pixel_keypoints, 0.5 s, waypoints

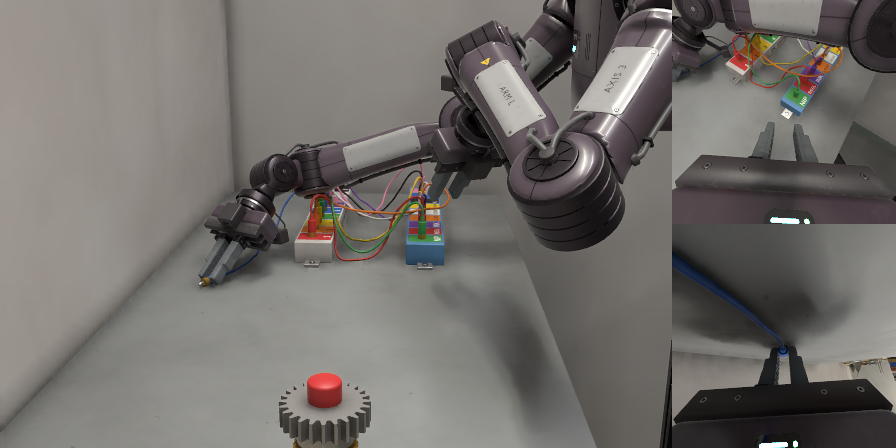R -198 80 1242, -44 78 -45, 83 15 -55, 13. L 167 -51 1192, -24 60 76, 91 -13 39, 26. Base. Camera 437, -1 -96 -28

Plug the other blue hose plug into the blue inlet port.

R448378536407456541418463552 L637369500 B500500500
